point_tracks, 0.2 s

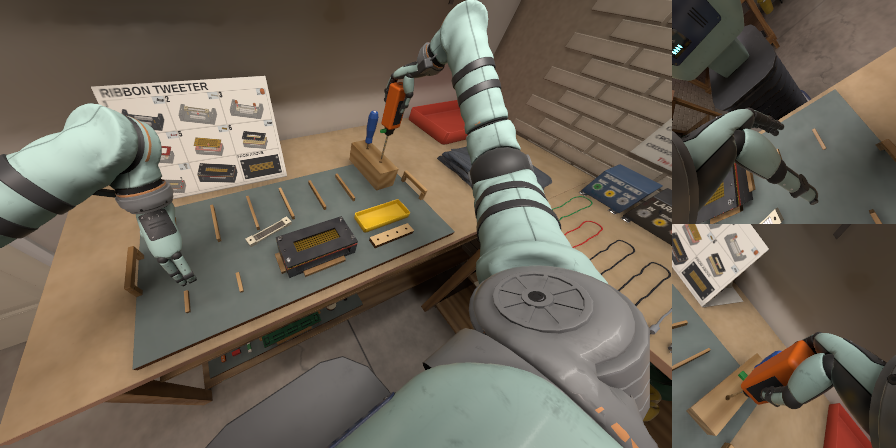R 161 -319 606, -8 63 77, -56 -67 49, 36, tips 15 14 104, 17 63 105, 3 62 105. L -292 59 405, -33 45 83, -56 -80 21, 81, tips 13 10 103, 18 -89 104, 3 -90 105. Base. Camera 514, 7 -63 -77
0: (409.5, 50.5, 0.514)
1: (401.7, 109.3, 0.592)
2: (387.4, 100.8, 0.619)
3: (0.015, 0.014, 0.104)
4: (0.017, 0.063, 0.105)
5: (0.003, 0.062, 0.105)
10: (149.3, 227.2, 0.305)
11: (161.8, 233.4, 0.415)
12: (185.0, 279.6, 0.394)
13: (0.013, 0.010, 0.103)
14: (0.018, -0.089, 0.104)
15: (0.003, -0.090, 0.105)
base: (0.000, 0.000, 0.000)

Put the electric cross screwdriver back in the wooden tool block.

0: (409.8, 49.8, 0.512)
1: (400.0, 107.5, 0.594)
2: (389.4, 101.3, 0.614)
3: (0.017, 0.044, 0.095)
4: (0.017, 0.044, 0.100)
5: (0.003, 0.053, 0.102)
10: (143.0, 230.7, 0.306)
11: (170.6, 234.6, 0.425)
12: (184.6, 282.8, 0.395)
